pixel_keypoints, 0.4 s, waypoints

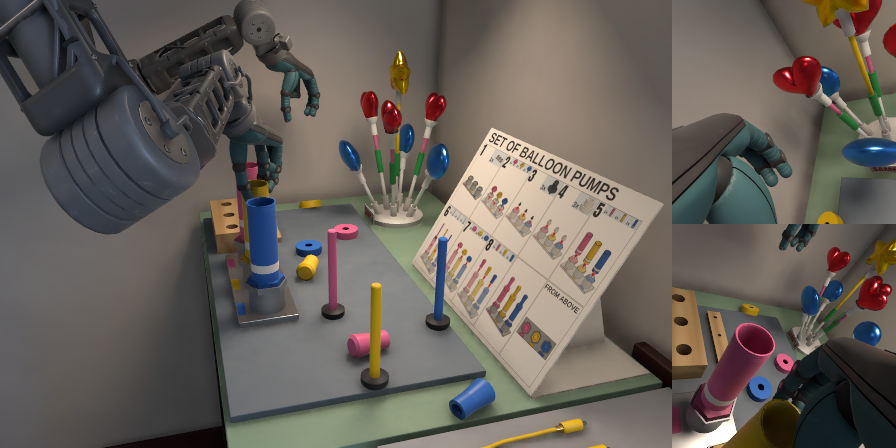R -134 -61 991, 1 91 40, 48 -36 80, 37, tips 12 20 124, 25 72 126, 6 71 126, -10 43 56. L -81 -245 1293, 1 93 38, -63 30 -72, 56, tips 15 -11 125, 23 -82 126, 6 -83 125, -10 -40 66. Base. Camera 1285, -1 -92 -38

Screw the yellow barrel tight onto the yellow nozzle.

R415340500413451506427439495t509520496i497490498m500490497r500500500 L461249500450337498475329502t500500500i500500500m500500500r500500500
